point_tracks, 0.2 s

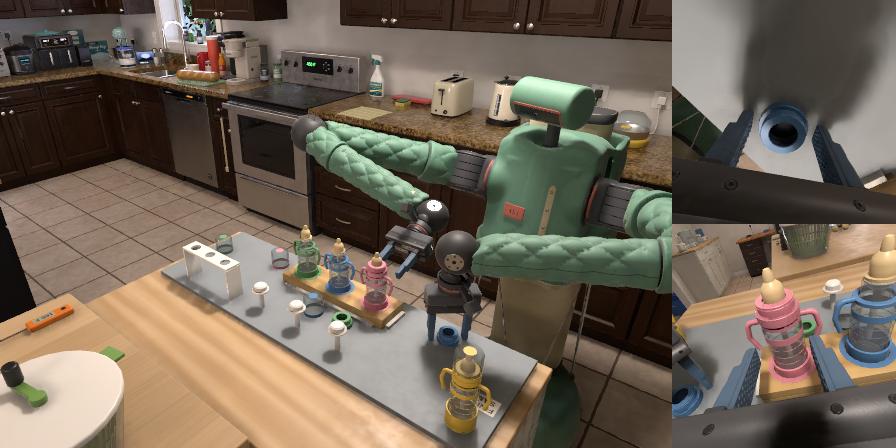R 126 106 1142, -60 60 -52, -77 -27 57, 53. L 247 243 1055, 1 89 45, -100 1 0, 63. Base. Camera 721, -1 -89 -45
0: (413.7, 236.4, 1.205)
1: (400.7, 272.5, 1.122)
2: (375.3, 262.5, 1.163)
10: (452.1, 287.9, 1.001)
11: (428.0, 333.2, 1.055)
12: (465.6, 332.7, 1.055)
base: (0.000, 0.000, 0.000)

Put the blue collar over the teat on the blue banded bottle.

0: (413.7, 236.4, 1.205)
1: (400.6, 272.5, 1.121)
2: (375.3, 262.6, 1.163)
10: (452.3, 288.0, 1.001)
11: (432.9, 333.3, 1.055)
12: (460.9, 333.0, 1.055)
